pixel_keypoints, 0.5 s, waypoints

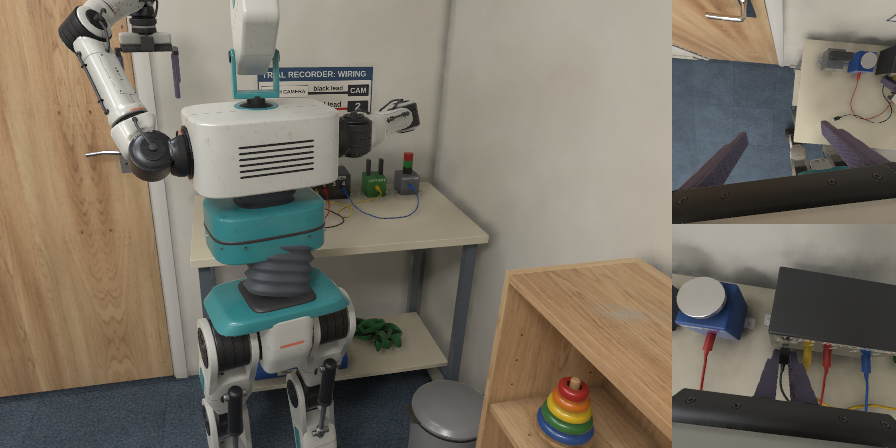R -108 -112 1854, -11 64 76, 98 -7 21, 16. L -518 -363 1477, -2 91 41, 90 -16 40, 128. Base. Camera 701, 2 -91 -41

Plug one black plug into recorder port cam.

R470413506466450507471449505 L311240500 B500500500
